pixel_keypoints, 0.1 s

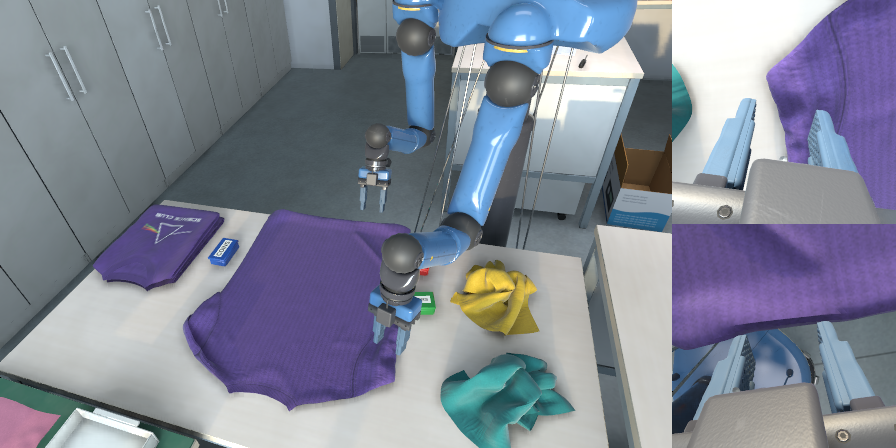R 117 -55 1400, -5 95 31, -95 -14 29, 51. L 114 248 932, -4 87 49, -81 -32 49, 43. Base. Camera 1713, -8 -77 -63

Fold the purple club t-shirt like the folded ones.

R552423488558481488540478486 L559606500 B500500500
